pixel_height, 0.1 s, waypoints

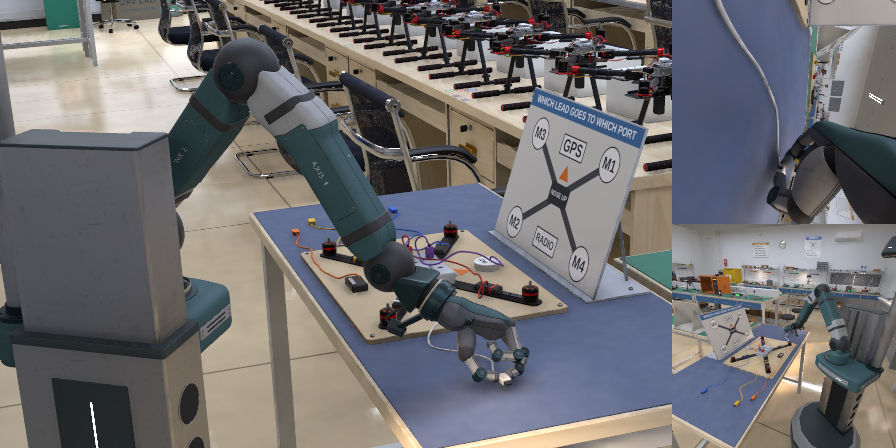R 204 695 1416, 25 67 -69, 95 -3 32, 3, tips 18 33 107, 18 57 109, 7 44 65. Base. Camera 705, -2 30 95, 100 6 0

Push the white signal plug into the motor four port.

R498353044512504504497t500507496i502489494m500501498 B500500500
